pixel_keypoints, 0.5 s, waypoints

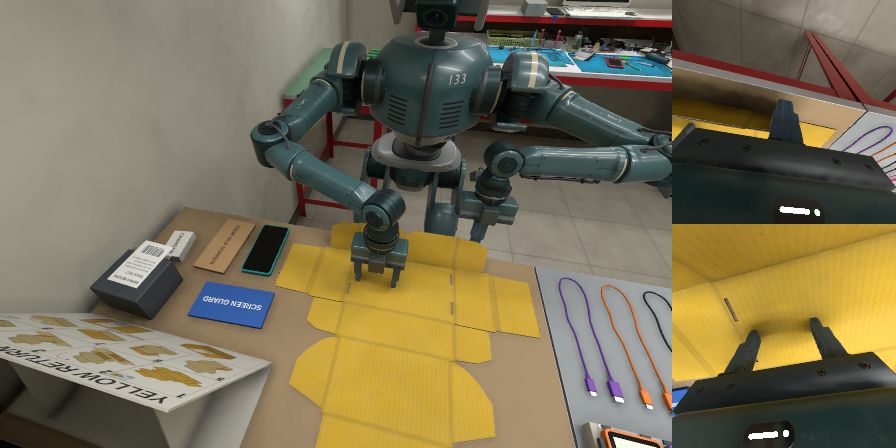R 91 123 710, 2 71 70, 97 15 -18, 70. L 328 44 741, -3 83 55, 97 15 -18, 0. Base. Camera 606, -2 -71 -71

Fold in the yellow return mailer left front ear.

R542533518517578517558590516 L657471435646541440637539440 B500500500
